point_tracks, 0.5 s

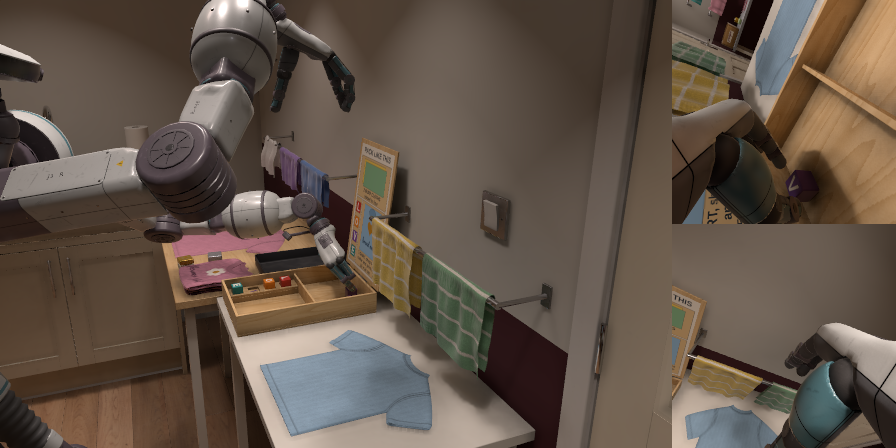R -52 -249 1168, 2 95 31, 99 -6 12, 119, tips 21 -14 152, 30 130 154, 6 130 155. L 36 170 1678, 50 77 39, -24 -31 92, 24, tips 21 -27 154, 22 -89 155, 9 -55 93. Base. Camera 1543, -1 -95 -31
0: (307.6, 41.1, 1.131)
1: (275.8, 103.4, 1.160)
2: (343.0, 101.1, 1.176)
3: (0.021, -0.014, 0.152)
4: (0.030, 0.130, 0.154)
5: (0.006, 0.130, 0.155)
10: (326.5, 250.1, 1.631)
11: (345.2, 277.7, 1.698)
12: (349.1, 283.6, 1.657)
13: (0.021, -0.027, 0.154)
14: (0.022, -0.089, 0.155)
15: (0.009, -0.055, 0.093)
base: (0.000, 0.000, 0.000)

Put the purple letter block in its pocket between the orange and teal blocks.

0: (307.6, 41.2, 1.131)
1: (275.8, 103.4, 1.160)
2: (343.0, 101.2, 1.176)
10: (327.5, 252.2, 1.634)
11: (346.1, 279.6, 1.702)
12: (350.1, 285.6, 1.661)
15: (0.009, -0.054, 0.092)
